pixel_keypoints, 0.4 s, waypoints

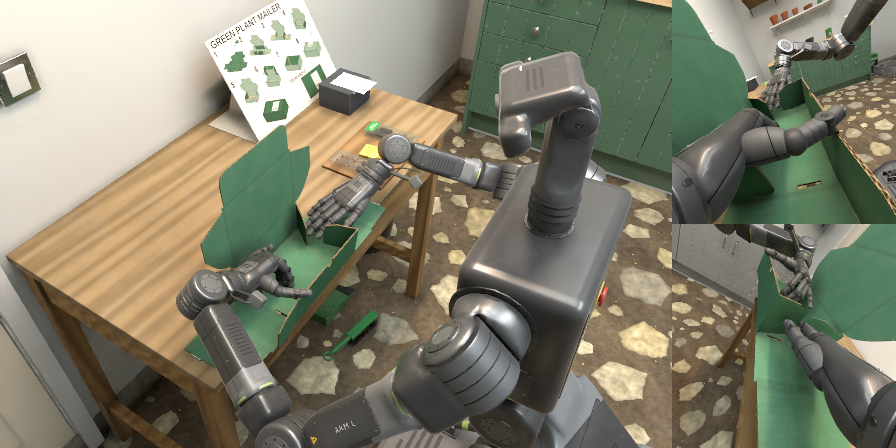R 25 17 1346, -19 81 55, -77 22 -60, 29, tips 55 104 74, 27 143 97, 4 153 102, -18 145 98, -40 122 85. L -104 132 1182, 44 49 75, -33 87 -37, 14, tips 108 -30 72, 21 -57 126, 4 -61 125, -12 -66 121, -39 -120 89. Base. Camera 1767, 0 -73 -69

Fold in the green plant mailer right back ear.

R510454488506516487493522490t499501500i500501500m501500500r500499501l500500499 L417561507446611505453585507t497501506i500500500m500500500r500500501l500500500 B500500500
